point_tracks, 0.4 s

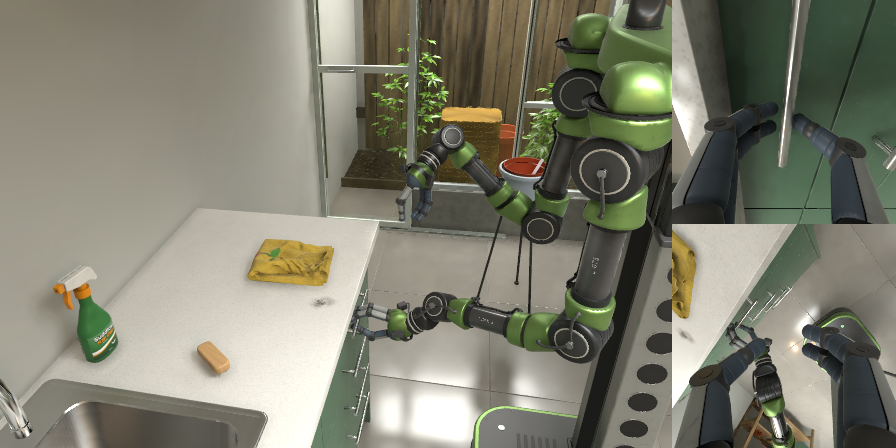R 209 -24 1538, -21 93 32, 78 -4 63, 40, tips 0 -29 146, 12 28 147, -12 28 147. L 55 260 1458, -97 -5 24, 8 87 49, 15, tips 0 17 145, 12 -15 147, -12 -15 147. Base. Camera 994, -5 -87 -50
0: (420.0, 173.8, 1.500)
1: (401.7, 214.8, 1.519)
2: (416.3, 214.1, 1.556)
3: (0.000, -0.029, 0.146)
4: (0.012, 0.028, 0.147)
5: (-0.012, 0.028, 0.147)
10: (400.3, 324.4, 1.429)
11: (355.8, 325.4, 1.467)
12: (355.0, 315.2, 1.450)
13: (0.000, 0.017, 0.145)
14: (0.012, -0.015, 0.147)
15: (-0.012, -0.015, 0.147)
base: (0.000, 0.000, 0.000)

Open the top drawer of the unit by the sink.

0: (420.0, 173.8, 1.500)
1: (401.6, 214.8, 1.519)
2: (416.3, 214.1, 1.557)
3: (0.000, -0.030, 0.146)
10: (400.3, 324.4, 1.429)
11: (355.7, 323.4, 1.463)
12: (355.2, 317.3, 1.453)
13: (0.000, 0.010, 0.145)
14: (0.012, -0.006, 0.147)
15: (-0.012, -0.007, 0.147)
